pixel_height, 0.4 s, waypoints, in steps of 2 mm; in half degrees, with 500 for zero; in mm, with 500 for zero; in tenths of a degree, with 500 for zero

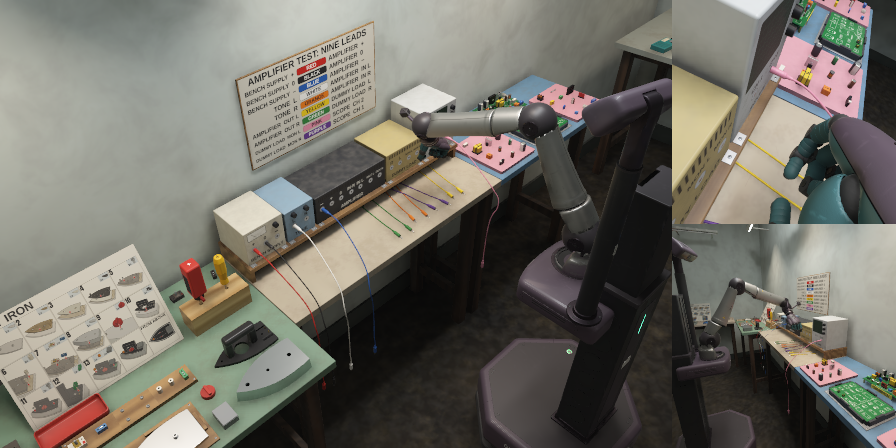R 233 1173 1681, -23 96 17, 75 7 66, 8, tips 17 30 106, 18 64 108, 6 43 74, -10 40 66, -21 39 60. Base. Camera 2113, -4 65 76, 100 6 0

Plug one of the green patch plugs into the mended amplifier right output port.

R426157471500500500501t500500500i500500500m500501499r500500500l500500500 B502617499
